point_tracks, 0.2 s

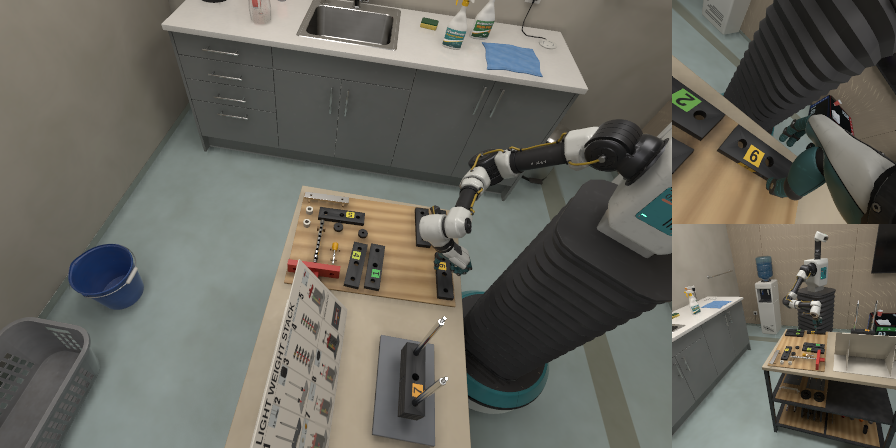R 367 144 1152, -8 66 75, 99 14 -2, 58, tips 15 10 125, 24 83 125, 6 84 126, -10 40 66, -21 39 60. Base. Camera 1048, 7 -59 -80
0: (460.1, 244.4, 1.062)
1: (435.4, 265.3, 1.152)
2: (459.2, 268.7, 1.151)
3: (0.015, 0.010, 0.125)
4: (0.024, 0.083, 0.125)
5: (0.006, 0.084, 0.126)
6: (-0.010, 0.040, 0.066)
7: (-0.021, 0.039, 0.060)
base: (0.000, 0.000, 0.000)

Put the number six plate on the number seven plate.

0: (459.1, 246.1, 1.071)
1: (434.6, 266.7, 1.161)
2: (458.4, 270.2, 1.160)
3: (0.016, 0.009, 0.125)
5: (0.006, 0.083, 0.125)
